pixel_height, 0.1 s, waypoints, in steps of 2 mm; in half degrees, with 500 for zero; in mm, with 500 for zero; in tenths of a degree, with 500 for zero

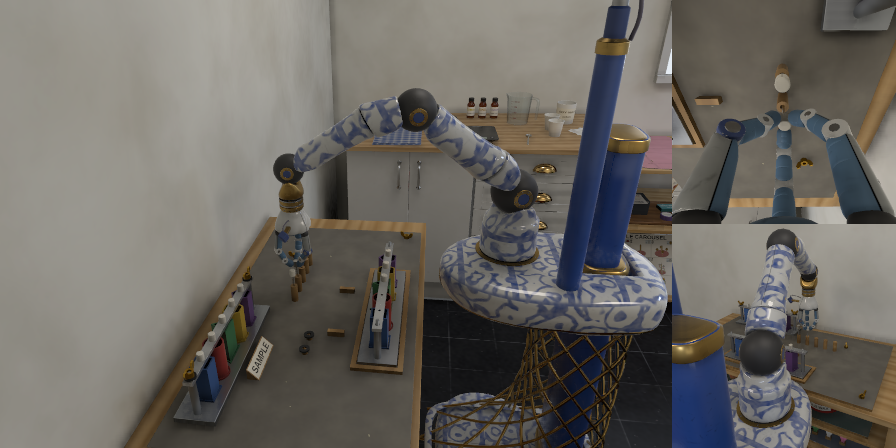R -131 695 1186, 0 100 0, -77 0 64, 11, tips 0 -13 147, 12 7 148, -12 7 148. Base. Camera 1681, -2 45 89, 100 4 0

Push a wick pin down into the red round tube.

R294255499501500500489t500512493i484491489m516491489 B500499500
